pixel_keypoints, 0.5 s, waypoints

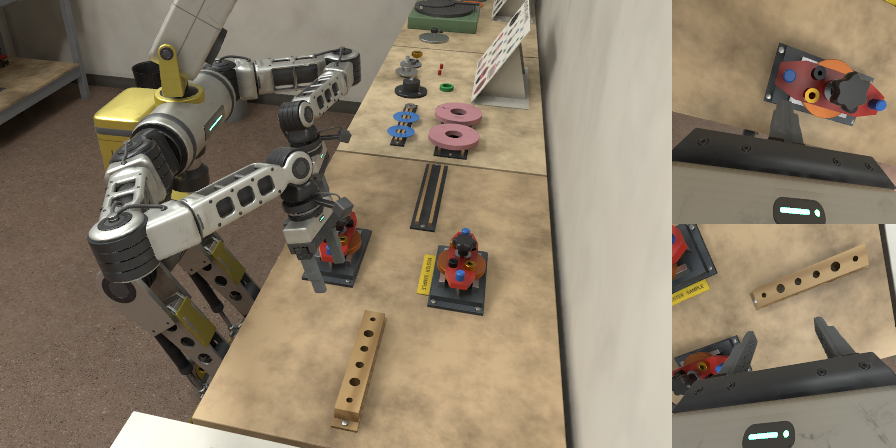R -13 84 1106, 31 85 42, -36 51 -78, 80. L -21 -56 1413, 31 82 48, -16 54 -83, 0. Base. Camera 1639, 1 -83 -56

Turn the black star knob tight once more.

R469483500501545500481594500 L481379466496461460491442485 B500500500
